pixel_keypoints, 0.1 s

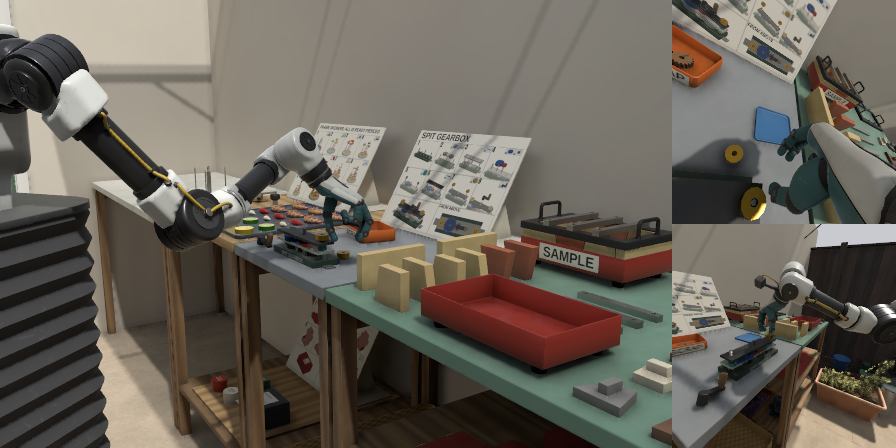R 21 26 1439, 1 98 20, 99 -4 14, 38, tips 15 23 124, 24 76 125, 7 76 125, -10 40 66, -22 39 60. Base. Camera 386, -1 -98 -20

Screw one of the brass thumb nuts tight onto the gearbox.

R500434502489518492511511514t499495500m500500500r500500500l500500500
